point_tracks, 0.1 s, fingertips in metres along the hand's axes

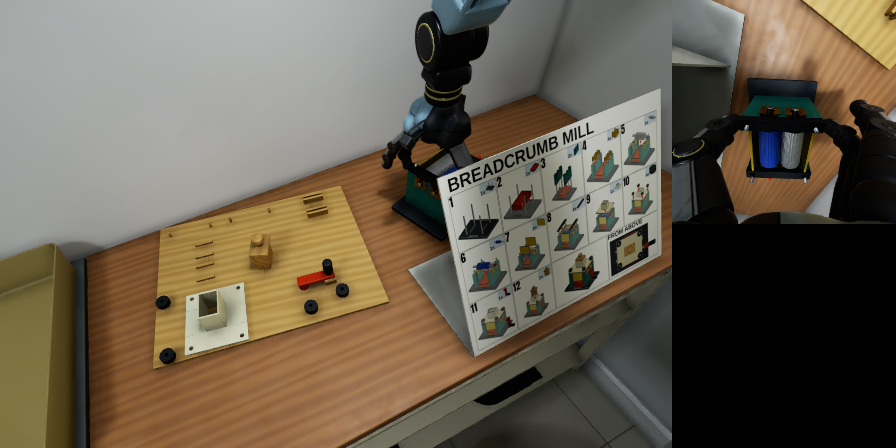R 195 -101 785, 9 64 76, -67 -53 52, 109, tips 0 -70 176, 30 94 176, 0 63 178, -30 105 172. Base. Camera 653, -8 -67 -74
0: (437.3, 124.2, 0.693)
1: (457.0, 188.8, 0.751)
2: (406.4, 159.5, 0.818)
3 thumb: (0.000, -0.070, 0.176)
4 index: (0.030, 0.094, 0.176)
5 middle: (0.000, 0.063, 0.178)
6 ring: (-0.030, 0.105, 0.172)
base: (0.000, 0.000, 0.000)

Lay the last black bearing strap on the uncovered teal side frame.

0: (436.8, 127.0, 0.696)
1: (453.1, 189.3, 0.758)
2: (408.9, 163.4, 0.817)
3 thumb: (0.000, -0.055, 0.177)
5 middle: (0.000, 0.041, 0.178)
6 ring: (-0.030, 0.108, 0.170)
